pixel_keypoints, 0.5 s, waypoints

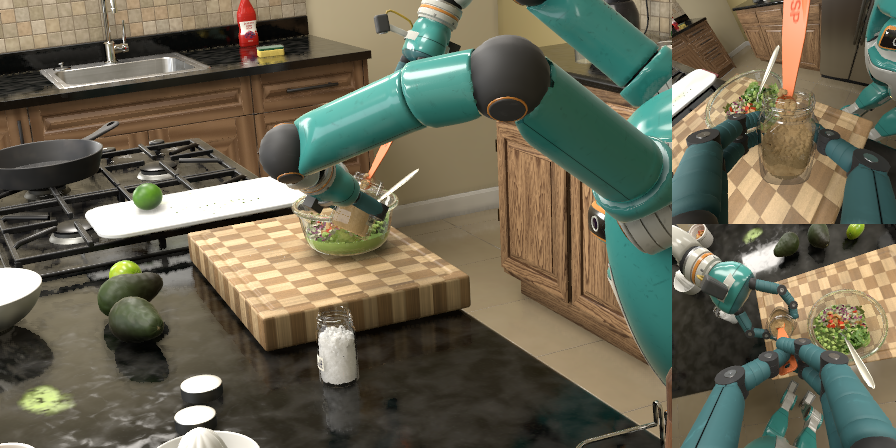R 84 -148 1559, -39 92 4, -18 -12 98, 0, tips 0 -1 142, 12 0 144, -12 4 146. L 31 -27 1562, 38 26 89, 81 36 -46, 46, tips 0 35 145, 12 -29 146, -12 -28 146. Camera 599, -8 -95 -30

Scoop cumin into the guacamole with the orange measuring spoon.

R614217525576325522574326522t500524483i500482489m500476486 L488434499536480502506461497t500465487i500529490m500529490
